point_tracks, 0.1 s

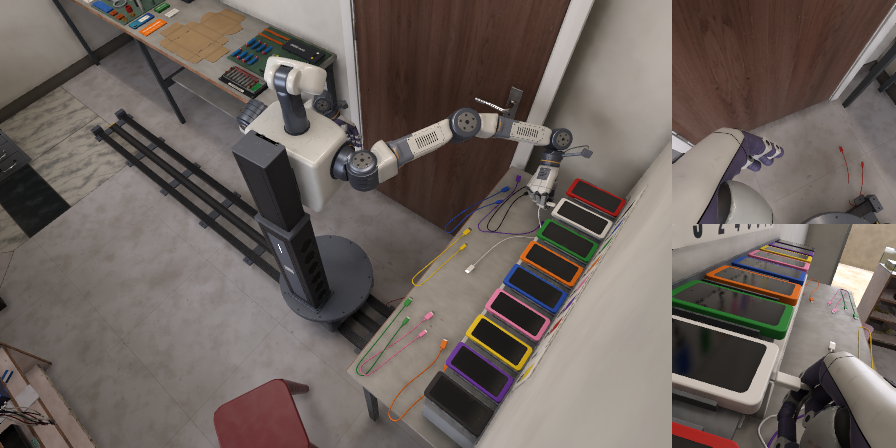R 703 -55 1410, 32 79 52, -72 56 -40, 0, tips 16 43 106, 19 51 108, 7 45 62, -10 43 55, -22 42 51. L 58 -325 1781, 13 96 26, -72 27 -64, 96, tips 15 12 123, 21 -106 124, 4 -106 125, -13 -107 122, -28 -104 102. Base. Camera 2104, -10 -54 -84
0: (544.6, 175.8, 1.348)
1: (548.5, 204.8, 1.414)
2: (545.4, 208.1, 1.406)
3: (0.016, 0.043, 0.106)
4: (0.019, 0.051, 0.108)
5: (0.007, 0.045, 0.062)
6: (-0.010, 0.043, 0.055)
7: (-0.022, 0.042, 0.051)
10: (345.2, 116.1, 1.750)
11: (339.0, 147.5, 1.744)
12: (358.4, 143.3, 1.817)
13: (0.015, 0.012, 0.123)
14: (0.021, -0.106, 0.124)
15: (0.004, -0.106, 0.125)
16: (-0.013, -0.107, 0.122)
17: (-0.028, -0.104, 0.102)
base: (0.000, 0.000, 0.000)

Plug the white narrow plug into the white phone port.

0: (544.9, 175.2, 1.346)
1: (549.5, 203.5, 1.414)
2: (546.3, 207.0, 1.406)
3: (0.023, 0.069, 0.082)
4: (0.026, 0.023, 0.080)
6: (-0.010, 0.044, 0.055)
7: (-0.021, 0.042, 0.051)
10: (345.2, 116.0, 1.750)
11: (339.0, 147.5, 1.743)
12: (358.4, 143.2, 1.817)
